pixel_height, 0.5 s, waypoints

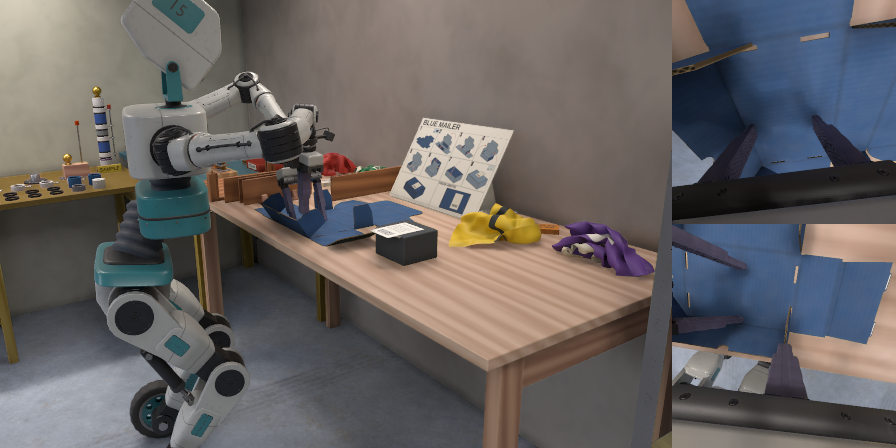R -99 444 1632, -5 100 7, 52 9 -85, 0. L -93 518 1768, 20 92 -33, 85 0 52, 90. Base. Camera 536, -1 29 96, 100 2 0

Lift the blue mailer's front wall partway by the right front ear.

R319206089500500499501 L308224003501501501501 B500500500
